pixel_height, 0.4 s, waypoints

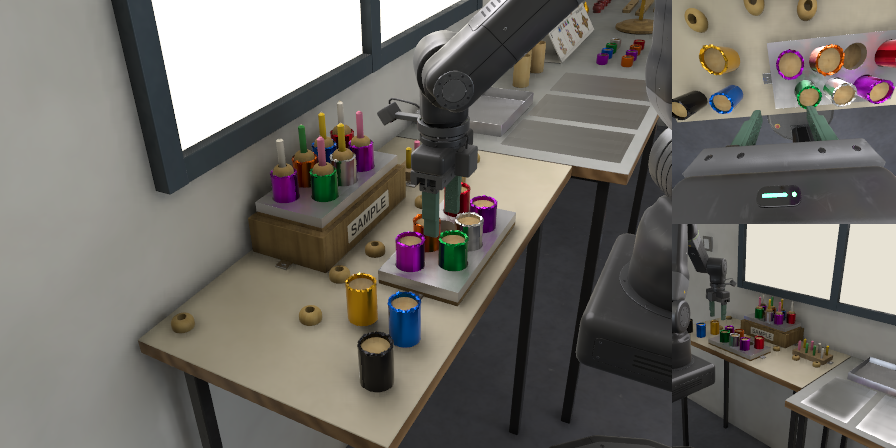R 124 469 812, 1 100 0, 53 -1 85, 64. Base. Camera 607, -3 50 86, 100 7 0

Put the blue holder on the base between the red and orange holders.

R403283096499500500500 B500500500
